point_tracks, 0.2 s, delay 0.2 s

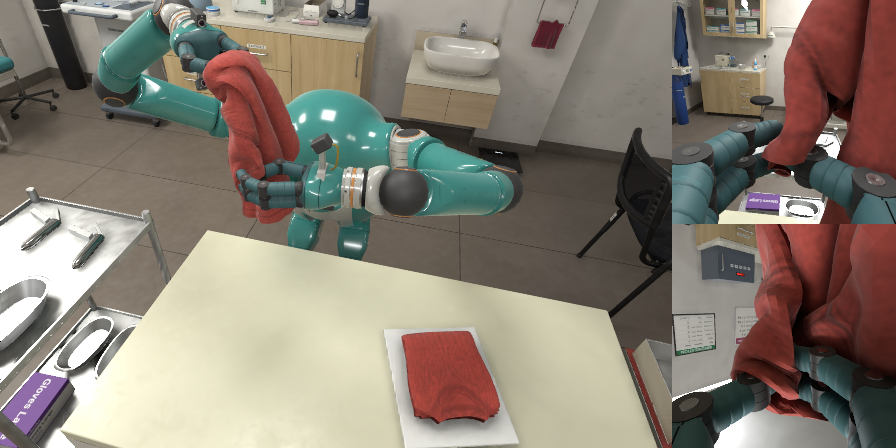R -157 -217 573, 54 64 -55, 82 -24 52, 0, tips 0 -5 141, 12 6 144, -12 7 145. L -134 -70 604, -99 -10 11, 15 -63 76, 0, tips 0 2 140, 12 -8 145, -12 -8 144. Base. Camera 1545, 5 -76 -64
0: (197.3, 40.3, 0.639)
1: (219.4, 72.5, 0.568)
2: (232.8, 71.9, 0.578)
3: (0.000, -0.005, 0.141)
4: (0.012, 0.006, 0.144)
5: (-0.012, 0.007, 0.145)
10: (325.0, 184.3, 0.590)
11: (249.1, 173.5, 0.611)
12: (244.9, 180.7, 0.596)
13: (0.000, 0.002, 0.140)
14: (0.012, -0.008, 0.145)
15: (-0.012, -0.008, 0.144)
base: (0.000, 0.000, 0.000)

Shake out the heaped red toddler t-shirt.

0: (191.1, 44.5, 0.640)
1: (218.2, 77.1, 0.573)
2: (230.4, 79.8, 0.587)
3: (0.000, 0.013, 0.130)
4: (0.012, -0.010, 0.136)
5: (-0.012, -0.010, 0.136)
10: (333.0, 179.8, 0.588)
11: (256.4, 173.6, 0.610)
12: (252.7, 180.9, 0.595)
13: (0.000, -0.014, 0.131)
14: (0.012, 0.010, 0.136)
15: (-0.012, 0.009, 0.136)
